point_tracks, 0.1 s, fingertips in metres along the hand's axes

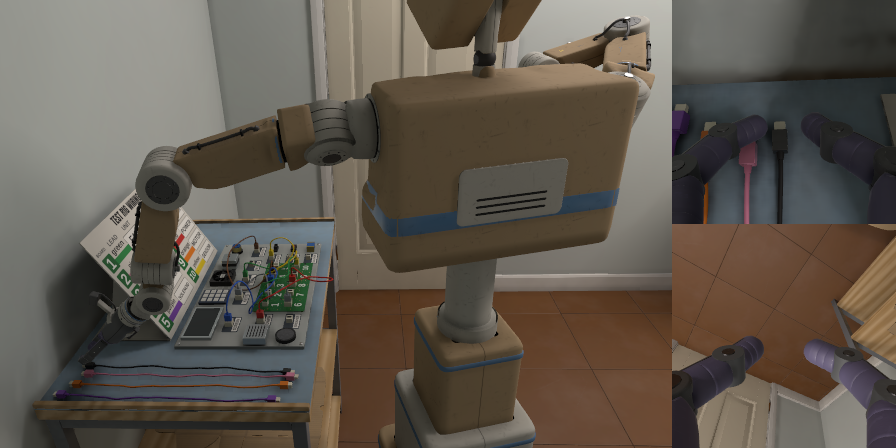R 462 -105 1374, -3 81 58, -89 24 -38, 26, tips 0 -21 146, 0 21 147. L -539 278 1133, -74 59 34, 5 -45 89, 21, tips 0 19 146, 0 -19 146. Base. Camera 772, -5 -89 -45
0: (520.2, 142.4, 1.304)
1: (516.0, 181.5, 1.383)
2: (502.8, 185.1, 1.366)
3 thumb: (0.000, -0.021, 0.146)
4 index: (0.000, 0.021, 0.147)
10: (120.8, 321.7, 1.093)
11: (92.4, 344.2, 1.152)
12: (83.3, 356.8, 1.115)
13 thumb: (0.000, 0.019, 0.146)
14 index: (0.000, -0.019, 0.146)
base: (0.000, 0.000, 0.000)

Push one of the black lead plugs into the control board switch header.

0: (520.2, 142.4, 1.304)
1: (516.1, 181.5, 1.383)
2: (502.8, 185.1, 1.366)
3 thumb: (0.000, -0.022, 0.146)
4 index: (0.000, 0.022, 0.147)
10: (121.4, 323.5, 1.095)
11: (91.7, 347.8, 1.148)
12: (85.5, 356.5, 1.123)
13 thumb: (0.000, 0.016, 0.145)
14 index: (0.000, -0.014, 0.144)
